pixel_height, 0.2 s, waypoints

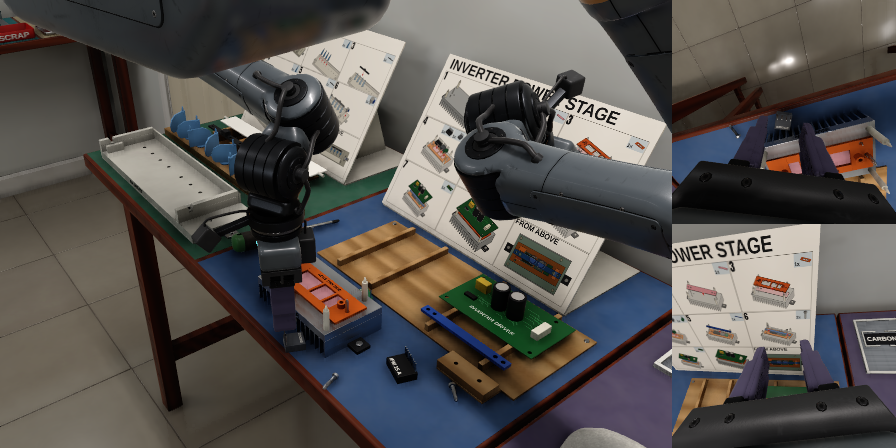R 289 394 772, 53 65 55, 72 0 -70, 42. L -75 535 682, 1 100 0, -16 1 99, 42. Base. Camera 601, 0 51 86, 100 1 0

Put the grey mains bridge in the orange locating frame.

R553181206500500500500 L281316052500494501500 B500500500
